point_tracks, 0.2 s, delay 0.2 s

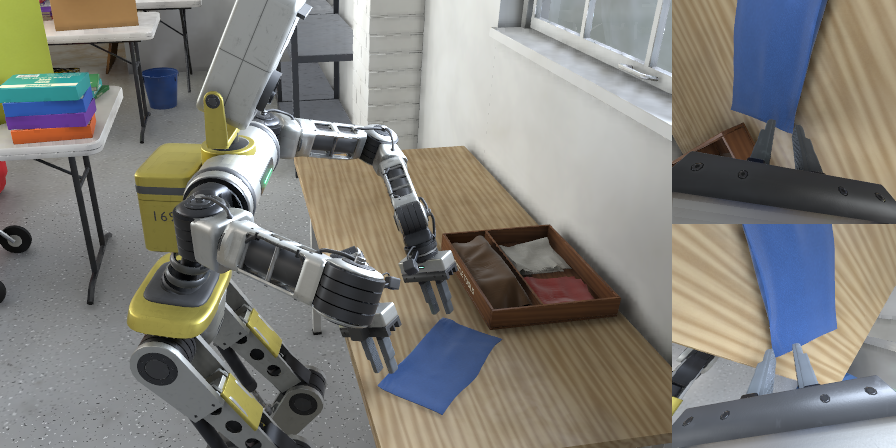R 92 268 1257, 34 92 21, 75 -12 -65, 25. L 226 179 1424, 34 92 21, -74 12 66, 25. Base. Camera 866, 0 -89 -47
0: (362.7, 308.0, 1.231)
1: (374.1, 364.2, 1.271)
2: (392.8, 364.6, 1.242)
10: (423.2, 255.7, 1.399)
11: (431.6, 306.8, 1.439)
12: (449.3, 306.1, 1.410)
base: (0.000, 0.000, 0.000)

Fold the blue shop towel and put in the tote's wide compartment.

0: (380.8, 300.0, 1.195)
1: (381.9, 355.4, 1.248)
2: (405.2, 358.3, 1.221)
10: (431.4, 245.7, 1.370)
11: (431.5, 296.2, 1.422)
12: (450.9, 297.5, 1.398)
